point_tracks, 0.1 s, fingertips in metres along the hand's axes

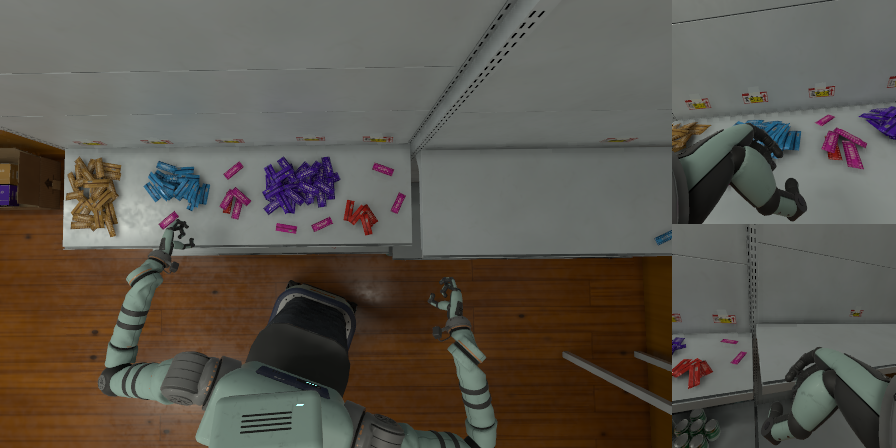R 290 186 1011, -50 -31 81, 57 -82 3, 19, tips 13 17 90, 14 61 90, 5 37 61. L -463 28 1105, 58 -20 79, 38 92 -4, 19, tips 13 -17 90, 14 -61 90, 5 -37 61. Base. Camera 1174, -1 -4 -100
0: (466.8, 307.4, 0.913)
1: (430.1, 292.0, 1.010)
2: (437.6, 281.0, 1.011)
3 thumb: (0.013, 0.017, 0.090)
4 index: (0.014, 0.061, 0.090)
5 middle: (0.005, 0.037, 0.061)
10: (153.4, 240.7, 1.010)
11: (192.9, 237.3, 1.104)
12: (188.4, 226.0, 1.106)
13 thumb: (0.013, -0.017, 0.090)
14 index: (0.014, -0.061, 0.090)
15 middle: (0.005, -0.037, 0.061)
base: (0.000, 0.000, 0.000)

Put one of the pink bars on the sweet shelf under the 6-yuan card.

0: (466.8, 307.4, 0.914)
1: (430.0, 292.2, 1.010)
2: (437.6, 280.9, 1.011)
3 thumb: (0.013, 0.015, 0.091)
4 index: (0.013, 0.063, 0.091)
5 middle: (0.005, 0.037, 0.062)
10: (144.8, 245.4, 1.032)
11: (183.9, 239.5, 1.127)
12: (178.3, 228.7, 1.128)
13 thumb: (0.013, -0.015, 0.091)
14 index: (0.013, -0.063, 0.091)
15 middle: (0.005, -0.037, 0.062)
